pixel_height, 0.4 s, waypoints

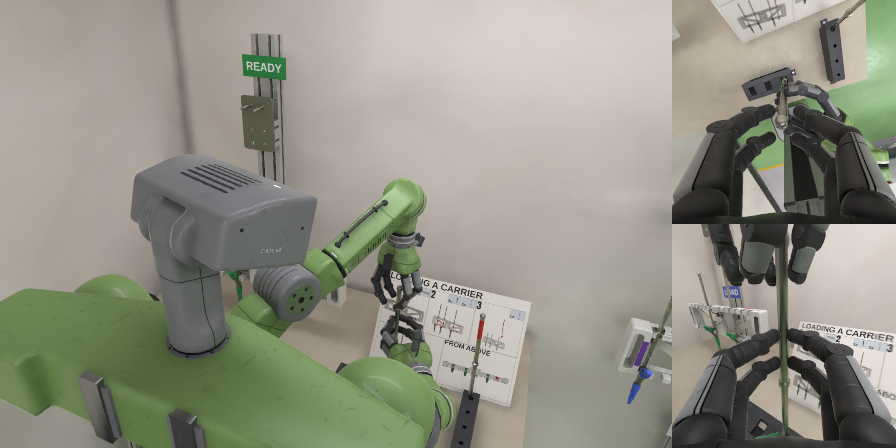R 162 733 894, -15 -1 99, 99 -1 15, 5, tips 18 -11 146, 18 10 147, -18 10 146, -18 -11 146. L 150 648 885, 0 100 0, 73 0 -68, 19, tips 19 17 147, 18 -18 147, -18 -17 147, -18 17 146. Base. Camera 1056, 1 46 89, 100 -2 0

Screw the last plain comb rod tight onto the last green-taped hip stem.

R396325322499501500495t500513494i500479490m500482491r500519491 L394298407500492500493t500494500i500506500m500505500r500495500 B500500500
